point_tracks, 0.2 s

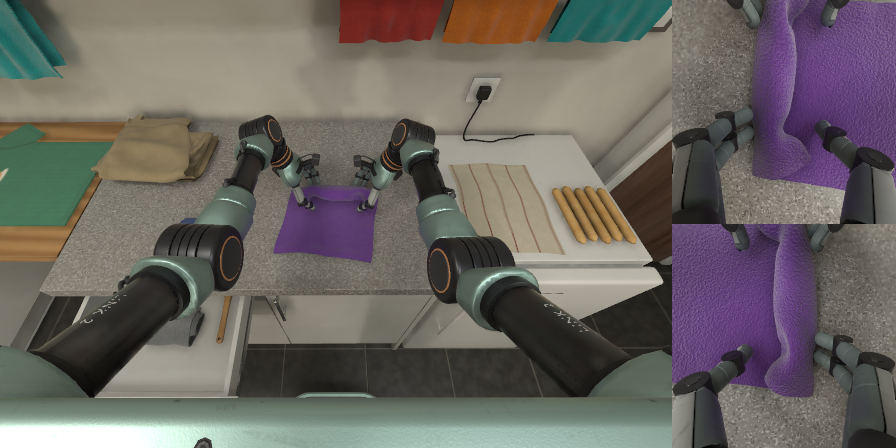R 68 -81 829, -41 43 81, 3 -88 48, 68, tips 0 -43 145, 12 42 147, -12 42 147. L -65 -86 831, 41 45 80, -3 88 -48, 68, tips 0 43 146, 12 -42 146, -12 -42 147. Base. Head 0 56. Camera 829, 0 -55 -83
0: (383.1, 168.5, 0.732)
1: (360.0, 207.2, 0.808)
2: (359.6, 180.6, 0.850)
3: (0.000, -0.043, 0.145)
4: (0.012, 0.042, 0.147)
5: (-0.012, 0.042, 0.147)
10: (288.3, 166.0, 0.736)
11: (310.4, 205.6, 0.810)
12: (312.4, 179.1, 0.852)
13: (0.000, 0.043, 0.146)
14: (0.012, -0.042, 0.146)
15: (-0.012, -0.042, 0.147)
base: (0.000, 0.000, 0.000)
head: (0.000, 0.980)

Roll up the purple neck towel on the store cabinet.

0: (383.1, 168.9, 0.731)
1: (360.0, 208.0, 0.806)
2: (359.7, 181.3, 0.849)
3: (0.000, -0.044, 0.145)
10: (287.9, 166.4, 0.735)
11: (309.8, 206.3, 0.808)
12: (312.2, 179.9, 0.851)
13: (0.000, 0.044, 0.146)
